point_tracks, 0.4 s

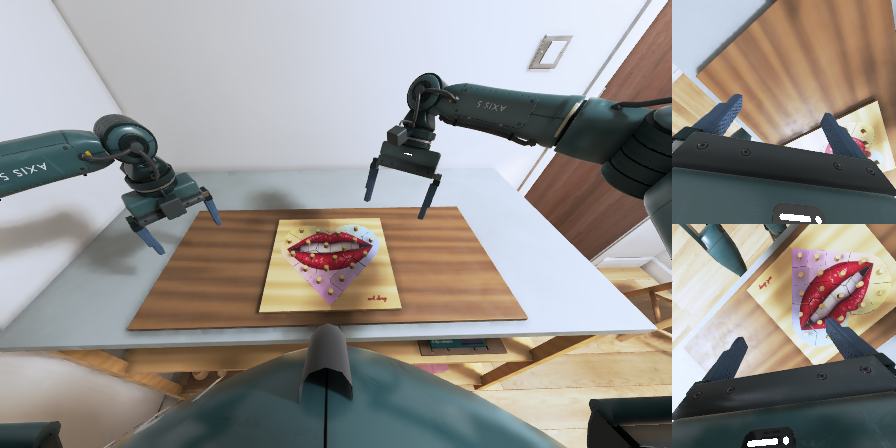R 126 -43 486, -20 90 39, -88 -34 34, 110. L -320 19 488, 0 71 70, 71 -49 50, 110. Base. Camera 498, 0 -71 -70
0: (411.5, 145.9, 0.439)
1: (423.4, 212.8, 0.464)
2: (365.5, 194.2, 0.508)
10: (157.8, 186.4, 0.404)
11: (217.4, 217.6, 0.521)
12: (155.1, 248.3, 0.456)
base: (0.000, 0.000, 0.000)

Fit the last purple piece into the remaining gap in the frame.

done
